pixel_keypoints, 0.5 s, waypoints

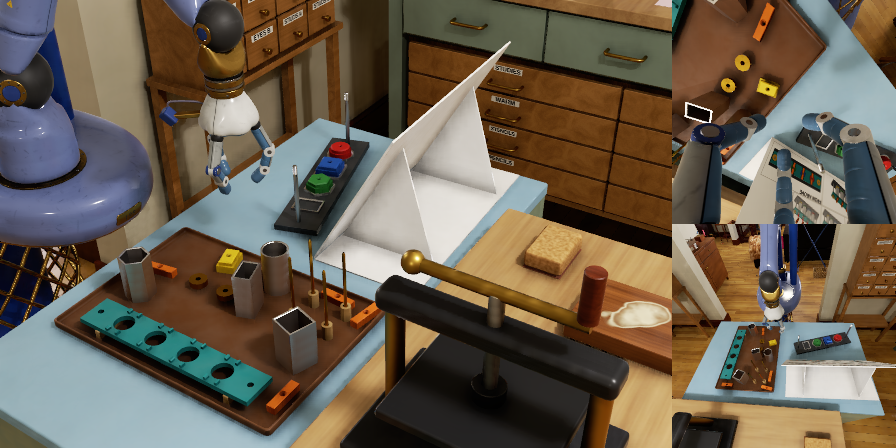R -161 -77 1375, 3 82 57, 41 -53 75, 48, tips 0 -31 146, 28 16 147, -28 16 146. Base. Camera 1660, -3 -83 -56

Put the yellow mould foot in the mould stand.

R378416513376530510396494514t500500500i500500500m500500500 B500500500
